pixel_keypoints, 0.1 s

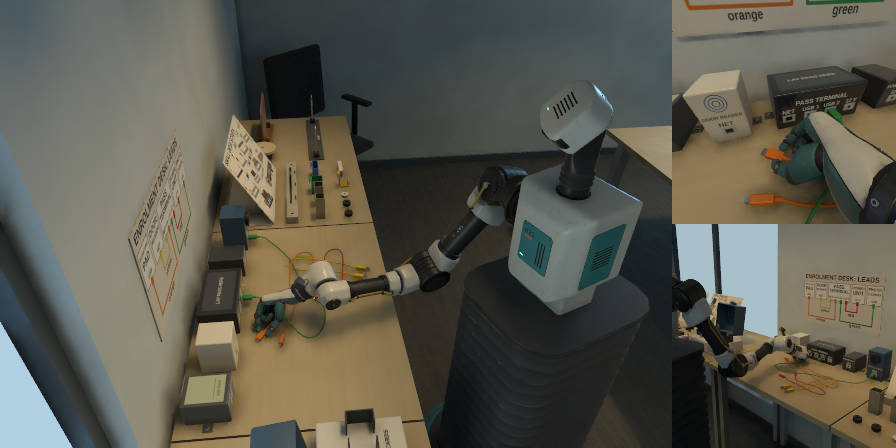R -202 296 1380, -33 94 -1, -90 -31 32, 6, tips 17 32 124, 15 63 126, 6 44 74, -10 40 66, -22 39 59. Base. Camera 1048, -1 -82 -58

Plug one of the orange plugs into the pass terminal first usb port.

R437596503432660500421655503t497498500i499499500m500500500r500500500l500500500 B500500500
